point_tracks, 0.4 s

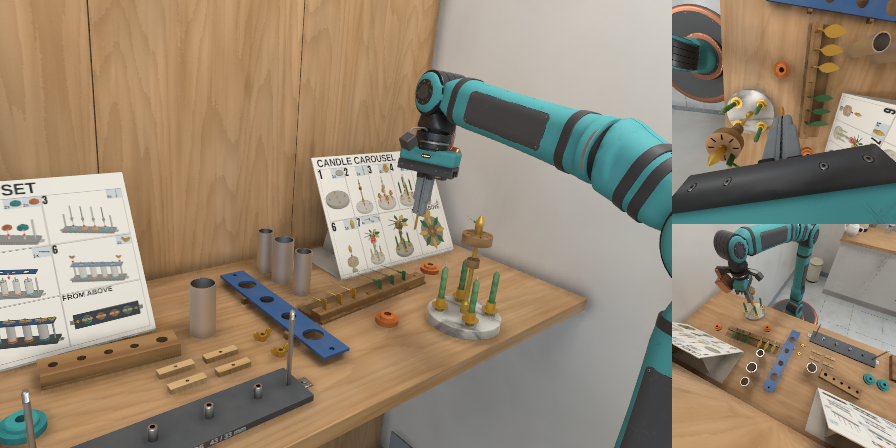R 169 -32 1034, -15 95 26, -86 -25 45, 1. Camera 517, 8 -94 -32
0: (430.7, 147.7, 1.003)
1: (423.8, 208.2, 1.030)
2: (414.3, 205.7, 1.039)

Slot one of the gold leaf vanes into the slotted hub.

0: (465.2, 130.9, 0.967)
1: (452.0, 193.2, 0.996)
2: (446.8, 190.1, 1.014)
